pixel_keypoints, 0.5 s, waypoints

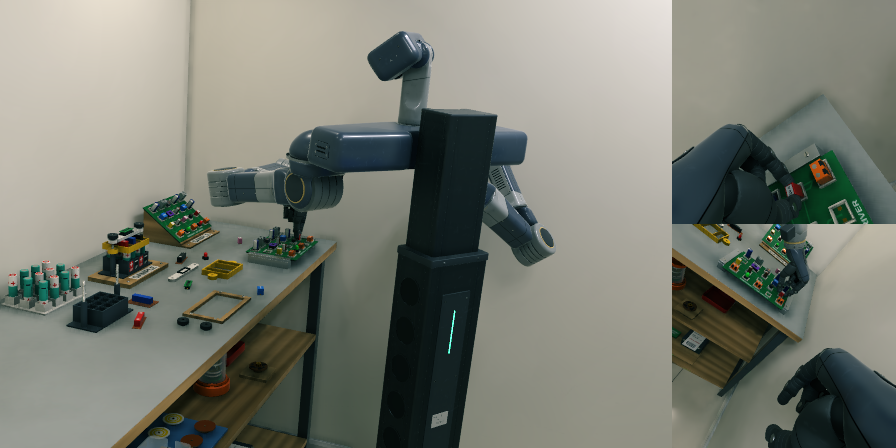R 297 -28 2080, -9 96 26, -93 -17 32, 12, tips 14 28 124, 15 66 125, 7 43 74, -10 40 66, -21 39 60. L -115 28 2180, -9 96 27, -21 24 -95, 2, tips 16 -34 124, 17 -57 125, 7 -45 63, -10 -43 56, -22 -42 51. Base. Camera 650, 9 -96 -26

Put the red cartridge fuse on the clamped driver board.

R597399489598462487584458490t501497501i500502501m500500500r500500500l500500500 L464455500460514498463511502t500505500i499495500m500500500r500500500l500500500 B500500500
